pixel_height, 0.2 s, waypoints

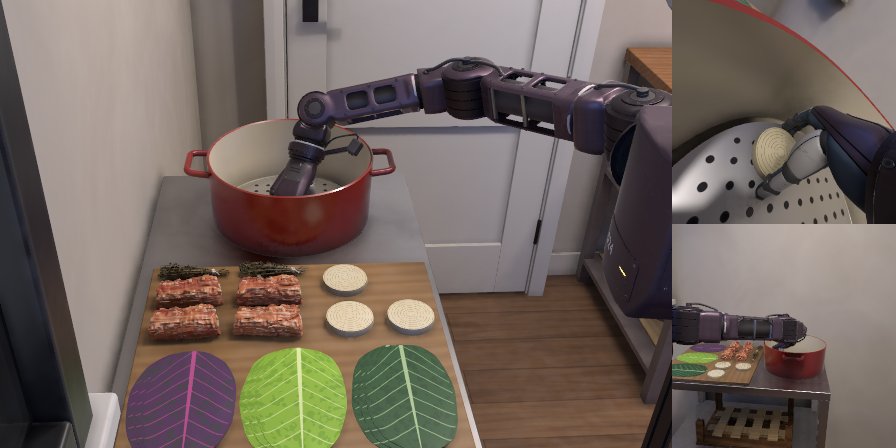R -51 738 1120, 0 100 0, -44 0 -90, 79, tips 13 -6 104, 20 85 105, 5 84 105, -9 34 52, -18 34 47. Base. Camera 763, 1 55 84, 100 -2 0

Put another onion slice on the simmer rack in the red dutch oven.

R298225025500500500499t500500500i500500500m500500500r500498502l500500500 B500500500
